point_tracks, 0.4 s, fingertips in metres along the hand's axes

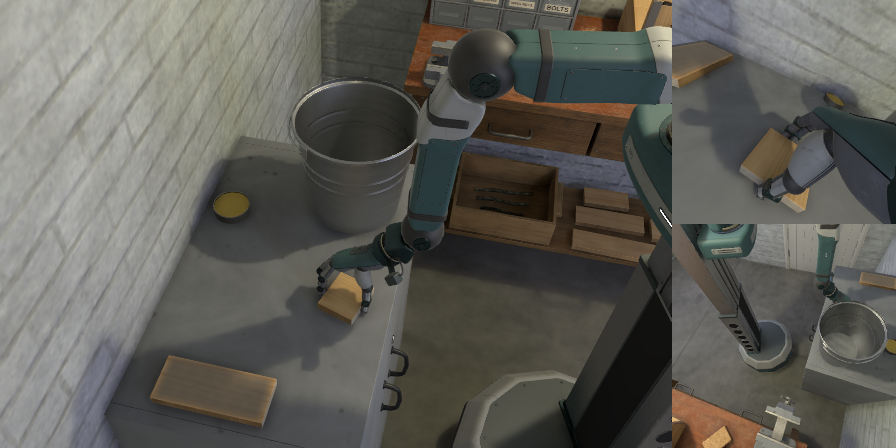R 14 144 1380, -15 82 55, -89 -36 28, 71, tips 15 1 125, 21 88 126, 4 87 125. Camera 2051, 0 -66 -75
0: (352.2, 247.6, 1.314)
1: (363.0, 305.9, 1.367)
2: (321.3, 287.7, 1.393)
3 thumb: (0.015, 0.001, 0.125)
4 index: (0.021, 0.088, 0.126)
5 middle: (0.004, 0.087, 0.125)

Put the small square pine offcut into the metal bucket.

0: (352.3, 241.7, 1.301)
1: (359.9, 299.3, 1.356)
2: (324.5, 284.0, 1.378)
3 thumb: (0.015, 0.021, 0.125)
4 index: (0.021, 0.075, 0.125)
5 middle: (0.004, 0.080, 0.124)
